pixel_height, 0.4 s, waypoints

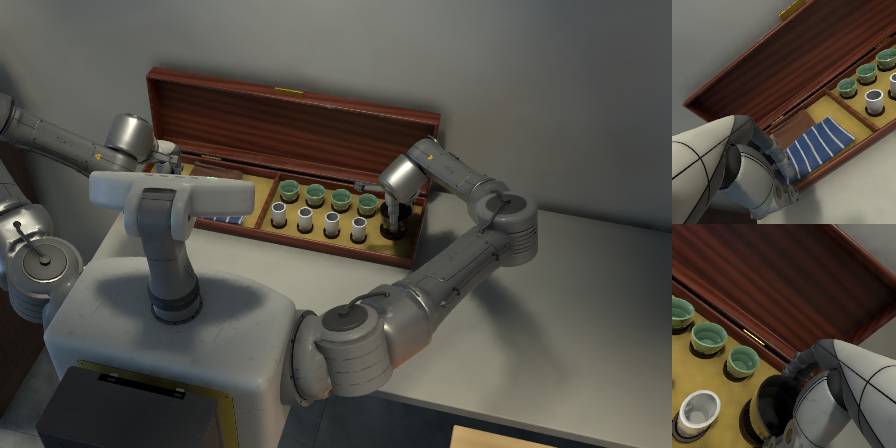R 160 1314 1311, 0 100 0, 23 0 97, 65, tips 12 10 134, 26 92 136, 7 92 135, -11 47 61. L -342 1220 1286, -2 100 -9, -23 -9 -97, 9, tips 17 -38 135, 24 -63 135, 6 -63 136, -11 -64 132. Base. Camera 1382, 1 72 70, 100 -2 0

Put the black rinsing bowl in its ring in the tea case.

R393215058500500500486t501515499i499492500m500492499r500500500 L169187162500500500501t500500500i500500500m500500500r500500500 B500500500
